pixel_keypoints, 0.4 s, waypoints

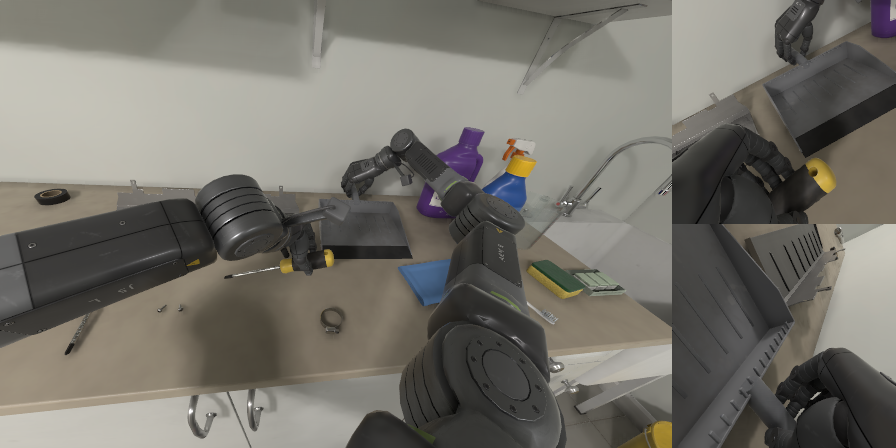R 61 -104 768, -18 49 85, -97 3 -22, 16, tips 15 30 125, 22 61 125, 3 60 125, -13 59 122, -28 58 109. L -54 69 448, 18 75 64, 2 65 -76, 25, tips 17 -22 124, 23 -63 126, 5 -61 125, -13 -57 122, -27 -56 108. Camera 1300, 11 -81 -58

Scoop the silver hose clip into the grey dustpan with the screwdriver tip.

R521418468516456470510455477t503543478i498480492m501486493r501491496l500501500 L456465329506552320508530302t504456481i497528488m500513494r501507498l500500500
